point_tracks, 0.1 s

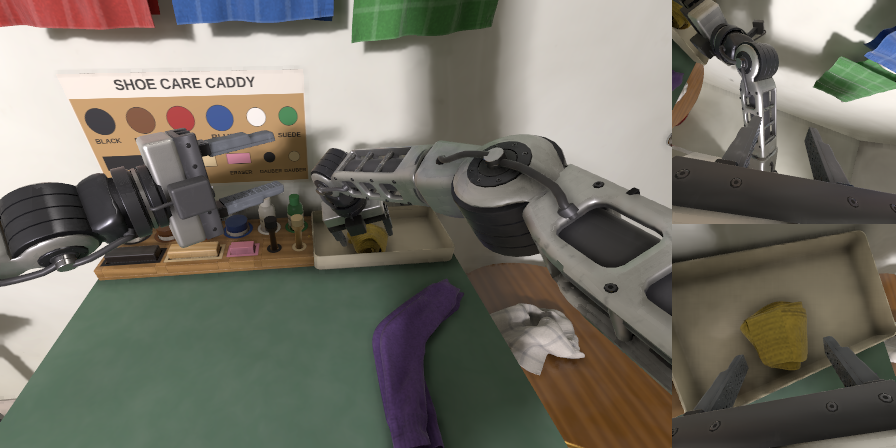R 63 23 688, 31 50 81, 95 -24 -22, 90. L -82 -71 386, 81 -35 47, -9 -87 -48, 52. Base. Head -8 36. Camera 1265, 0 -81 -59
0: (349.1, 202.4, 0.591)
1: (340.1, 239.7, 0.700)
2: (390.1, 227.7, 0.676)
10: (158.2, 194.1, 0.329)
11: (259.8, 132.7, 0.368)
12: (271.8, 191.3, 0.403)
base: (0.000, 0.000, 0.000)
head: (-0.141, 0.629)

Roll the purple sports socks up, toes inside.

0: (345.8, 190.3, 0.566)
1: (336.9, 231.3, 0.674)
2: (389.0, 219.4, 0.649)
10: (158.2, 194.0, 0.329)
11: (264.0, 135.6, 0.361)
12: (267.9, 187.8, 0.410)
head: (-0.142, 0.631)
